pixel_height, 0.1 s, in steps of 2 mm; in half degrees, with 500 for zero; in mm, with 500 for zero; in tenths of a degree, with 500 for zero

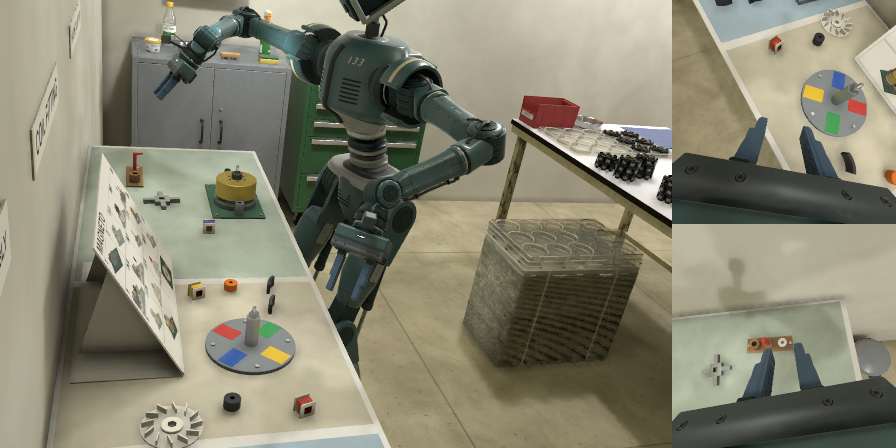R -440 564 1938, -56 79 -23, -39 -1 92, 26. L 108 676 1144, -27 80 -54, -91 -2 42, 44. Base. Camera 1649, 6 42 90, 99 -14 0

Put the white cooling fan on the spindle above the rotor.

R159092543 L343288486500500500500 B506517488
